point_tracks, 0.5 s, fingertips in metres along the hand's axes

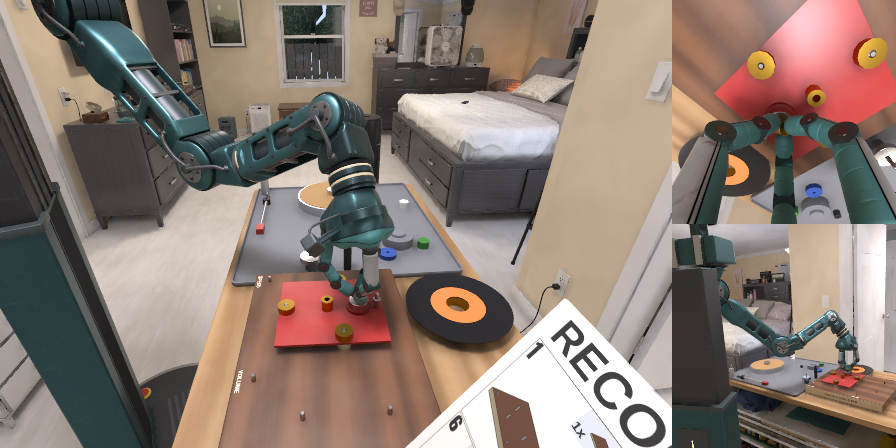R 29 96 524, 1 88 47, -39 -43 82, 7, tips 0 -13 152, 8 5 149, -12 7 152. Base. Camera 423, -1 -88 -47
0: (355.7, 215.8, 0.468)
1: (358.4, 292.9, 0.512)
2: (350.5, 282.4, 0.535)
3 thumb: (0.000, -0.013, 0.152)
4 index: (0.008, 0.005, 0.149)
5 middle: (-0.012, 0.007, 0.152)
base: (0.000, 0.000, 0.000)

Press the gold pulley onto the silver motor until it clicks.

0: (357.0, 216.8, 0.468)
1: (358.4, 292.2, 0.516)
2: (352.6, 284.4, 0.533)
3 thumb: (0.000, -0.006, 0.149)
4 index: (-0.005, -0.003, 0.140)
5 middle: (-0.001, 0.000, 0.146)
